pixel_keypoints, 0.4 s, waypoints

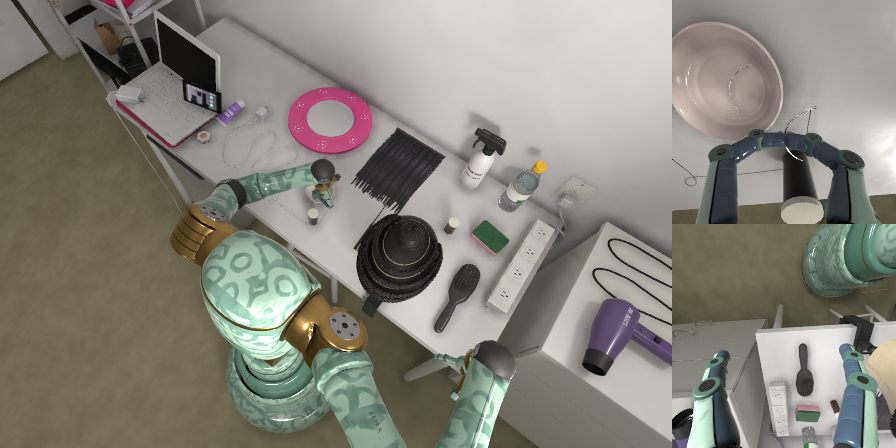R 245 299 776, -4 45 89, -78 -57 25, 83, tips 0 -50 96, 0 49 97. L -38 -65 1179, -1 43 90, 66 68 -31, 0, tips 0 5 84, 0 -4 84. Camera 1058, 4 -45 -89

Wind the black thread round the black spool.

R642709500643746500599695500 L459431501t500497498i500504497
